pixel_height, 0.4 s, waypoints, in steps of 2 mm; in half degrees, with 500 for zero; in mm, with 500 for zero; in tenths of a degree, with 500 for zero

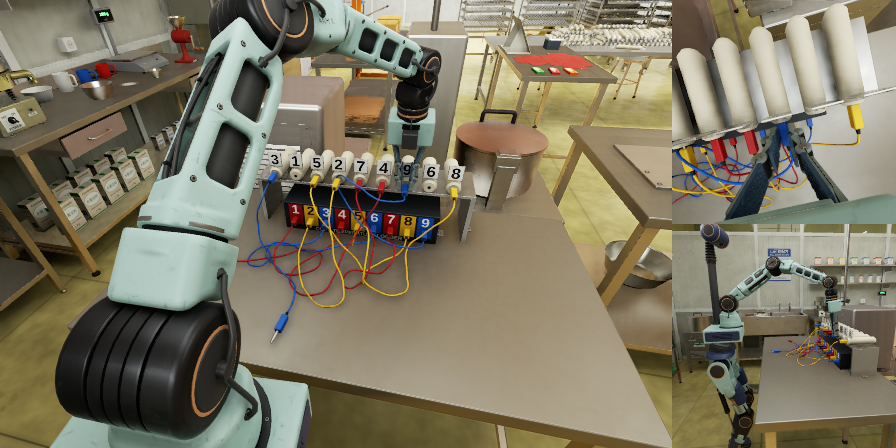R 159 428 731, 4 99 15, 98 -1 -21, 14. Base. Camera 1465, -2 60 80, 100 3 0

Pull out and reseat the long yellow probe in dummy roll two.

R403181519501500501510 B500500500
